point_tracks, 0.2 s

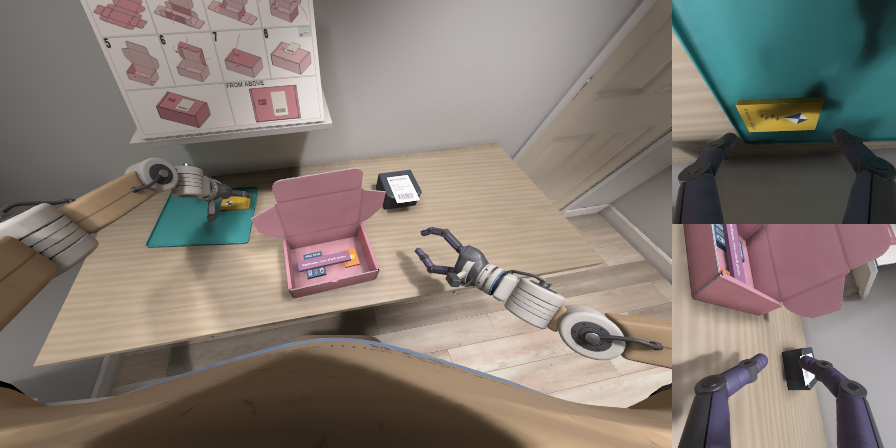R 225 49 578, -57 -40 72, 12 -91 -41, 36, tips 0 -27 146, 0 26 146. L -360 -91 766, -3 3 100, -100 6 -3, 111, tips 0 65 146, 0 -63 147. Base. Head 0 56. Camera 1471, 0 -56 -83
0: (468.9, 267.2, 0.491)
1: (419.5, 251.3, 0.589)
2: (425.5, 232.5, 0.566)
3: (0.000, -0.027, 0.146)
4: (0.000, 0.026, 0.146)
10: (211.8, 190.2, 0.647)
11: (210.4, 197.4, 0.764)
12: (249.3, 195.3, 0.769)
13: (0.000, 0.065, 0.146)
14: (0.000, -0.063, 0.147)
base: (0.000, 0.000, 0.000)
head: (0.002, 0.978)

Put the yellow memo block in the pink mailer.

0: (468.8, 267.2, 0.491)
1: (419.4, 251.3, 0.589)
2: (425.5, 232.4, 0.566)
4: (0.000, 0.026, 0.147)
10: (212.2, 190.5, 0.650)
11: (210.6, 197.7, 0.767)
12: (249.5, 195.6, 0.772)
14: (0.000, -0.064, 0.147)
